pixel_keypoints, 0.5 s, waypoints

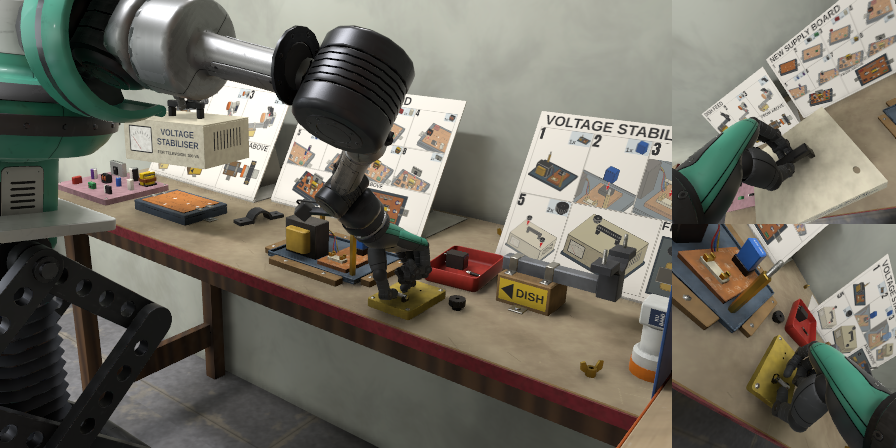R 104 116 1090, 20 97 14, 64 -24 73, 7, tips 17 31 106, 18 63 107, 6 44 74, -10 40 66, -22 39 59. L -295 -239 1359, -2 95 31, -47 27 -84, 8, tips 15 -36 124, 24 -59 125, 8 -59 126, -9 -34 65, -21 -40 53. Base. Camera 1192, 1 -95 -32

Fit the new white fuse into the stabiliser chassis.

R550506503560618504568612501t500503500i500497501m500500500r500500500l500500500 L347223499347317502354315497t504469485i497516493m498515493r500500500l500500500
